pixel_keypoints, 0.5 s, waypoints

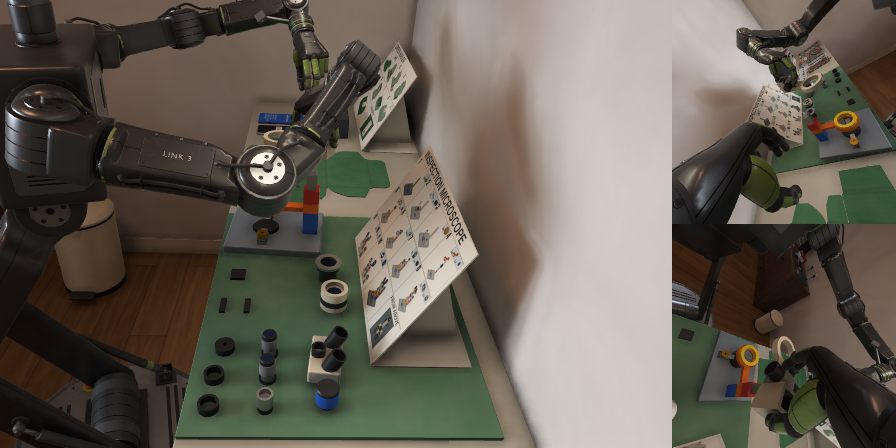R -38 -181 1141, 10 64 76, -87 -32 38, 57, tips 15 10 124, 24 81 125, 7 81 126, -10 43 56, -22 42 51. L -76 -351 1399, 1 92 39, -39 -36 85, 51, tips 15 -14 124, 24 -80 125, 6 -80 125, -10 -41 66, -21 -39 59. Base. Camera 778, 6 -84 -54

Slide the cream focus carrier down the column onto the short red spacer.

R470318577484380588457377562t501528495i499487499m499486496r500499500l501499500 L468223501464293503474299498t500500500i500500500m500500500r500500500l501500500 B500500500
